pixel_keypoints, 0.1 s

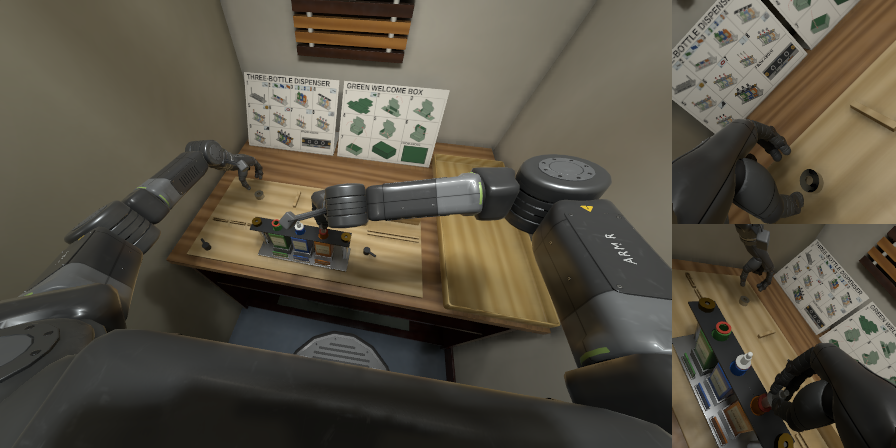R -34 -4 597, -2 54 84, -32 -80 51, 1, tips 15 38 124, 25 54 125, 5 55 124, -11 43 56, -22 42 51. L -306 -159 829, 0 57 82, -38 76 -52, 48, tips 15 -16 124, 24 -78 125, 6 -78 125, -10 -40 66, -21 -39 59. Base. Camera 689, 0 -57 -82

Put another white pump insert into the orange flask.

R485455510487502511486495505t502513496i498493497m500494497r500499500l501499500 L406395500411446496423425503t499500500i500499500m500500500r500500500l500500500 B500500500
